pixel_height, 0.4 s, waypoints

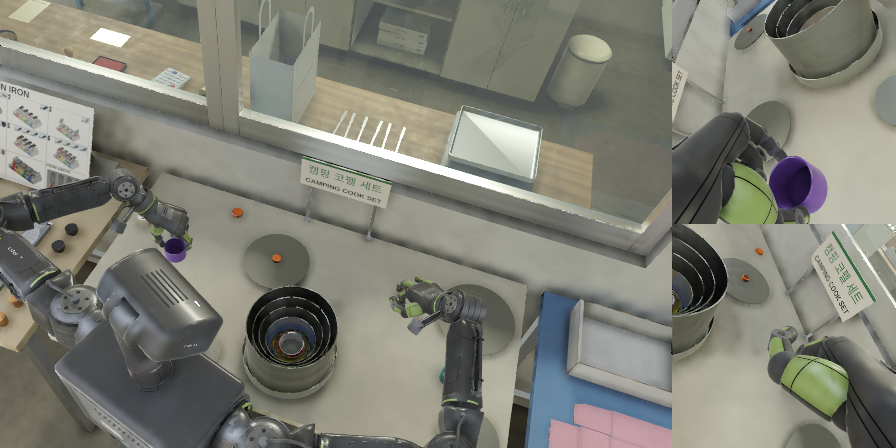R 293 1191 669, 1 100 0, -45 0 89, 3, tips 53 88 73, 21 83 125, 4 128 120, -13 80 122, -35 119 90. L -297 1258 886, -1 100 0, -99 -1 10, 32, tips 15 -15 124, 15 -78 125, 6 -45 63, -10 -41 57, -22 -41 51. Base. Camera 1441, 7 78 62, 100 -9 0

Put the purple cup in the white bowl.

R412317251500500500501t500500500i500500500m500500500r499501500l500500500 L202257215499485500485t501485498i501515498m500500500r500498499l500499499 B500500500
